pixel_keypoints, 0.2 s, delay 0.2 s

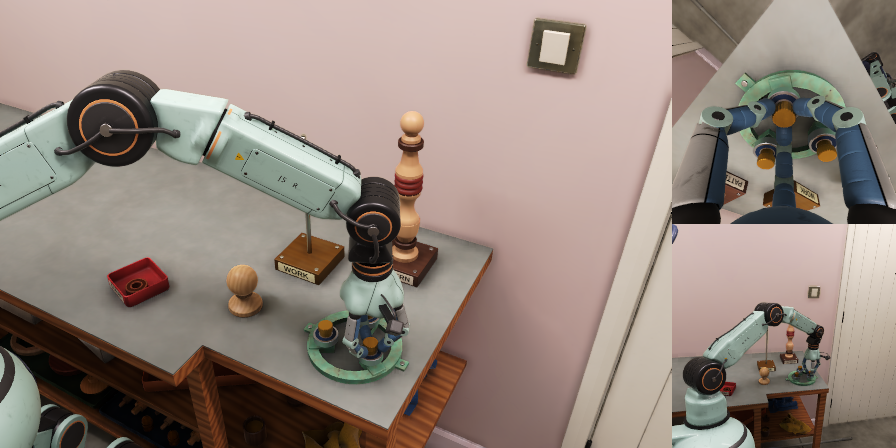R 55 189 977, 2 82 57, -98 -11 18, 22, tips 0 -19 146, 17 9 147, -17 10 147. Base. Camera 1496, -2 -82 -57

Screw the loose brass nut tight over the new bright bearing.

R535589500540677500527672500t500515493i481489488m519489488 B500500500
